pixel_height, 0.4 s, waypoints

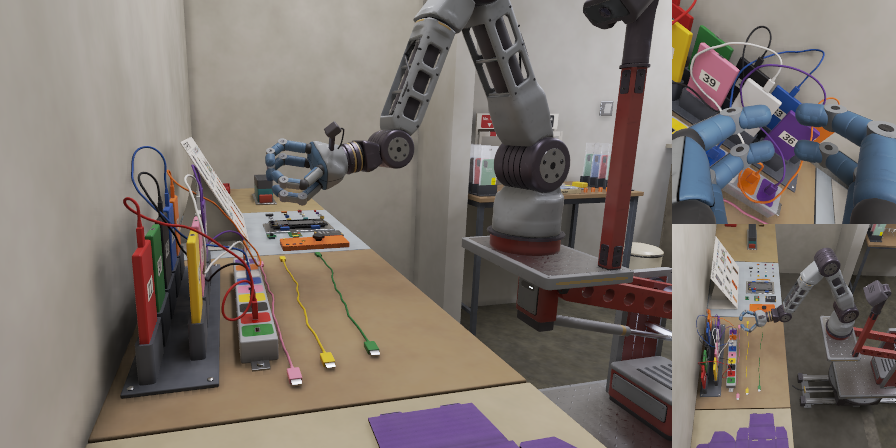R -123 97 864, -92 18 -36, -39 -60 70, 19, tips 18 -17 131, 18 17 131, -18 17 131, -18 -17 131. Base. Camera 310, 0 21 98, 100 0 0

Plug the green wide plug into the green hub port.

R295188197583460504501t500500500i500501500m500500501r500500500 B499500500
